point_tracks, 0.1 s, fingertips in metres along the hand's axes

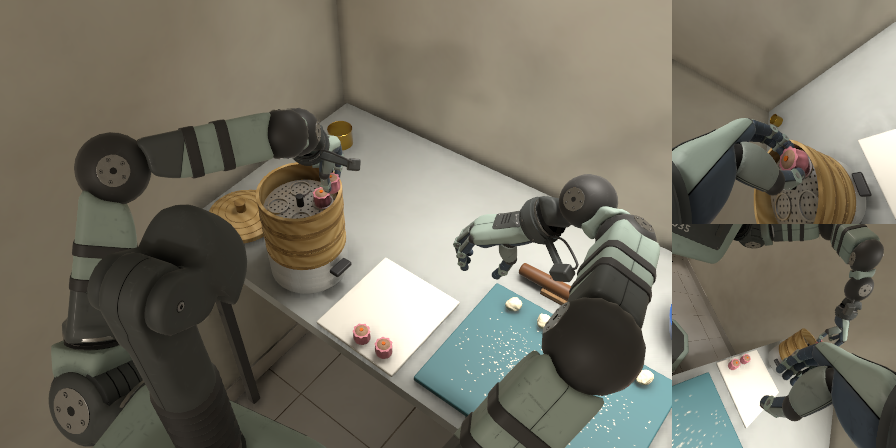R 218 65 977, -6 66 75, -92 -32 21, 34, tips 13 16 104, 18 62 106, 3 63 105, -11 63 102. L -10 -78 1137, 7 70 71, -24 70 -67, 24, tips 12 -21 104, 20 -57 105, 6 -57 105, -8 -35 49. Base. Camera 1022, -7 -69 -72
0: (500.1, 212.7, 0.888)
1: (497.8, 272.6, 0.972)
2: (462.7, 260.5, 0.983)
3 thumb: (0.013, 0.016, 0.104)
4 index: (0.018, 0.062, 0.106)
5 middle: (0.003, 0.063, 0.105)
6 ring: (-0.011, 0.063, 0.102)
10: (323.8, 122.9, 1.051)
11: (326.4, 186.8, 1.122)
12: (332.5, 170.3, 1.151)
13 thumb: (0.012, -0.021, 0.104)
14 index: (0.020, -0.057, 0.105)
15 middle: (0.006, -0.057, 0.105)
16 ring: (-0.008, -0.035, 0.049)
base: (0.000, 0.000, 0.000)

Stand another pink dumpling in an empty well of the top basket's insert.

0: (499.8, 212.5, 0.888)
1: (497.6, 272.5, 0.972)
2: (462.4, 260.3, 0.983)
3 thumb: (0.013, 0.015, 0.105)
5 middle: (0.003, 0.063, 0.106)
10: (295.0, 118.5, 1.064)
11: (300.4, 179.1, 1.140)
12: (304.9, 168.4, 1.159)
13 thumb: (0.013, -0.025, 0.103)
14 index: (0.020, -0.054, 0.104)
15 middle: (0.006, -0.055, 0.104)
